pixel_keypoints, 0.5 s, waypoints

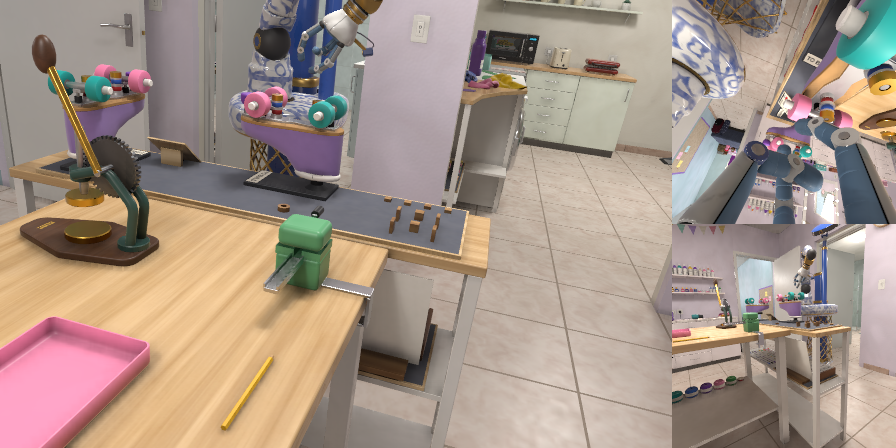R -64 -402 1334, -67 62 41, -35 22 -91, 34, tips 0 29 102, 20 12 147, -20 12 147. Base. Camera 1246, 10 -92 -39

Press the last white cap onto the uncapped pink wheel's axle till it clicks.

R480148423481222442467228449t500500500i500501500m500500501 B500500500
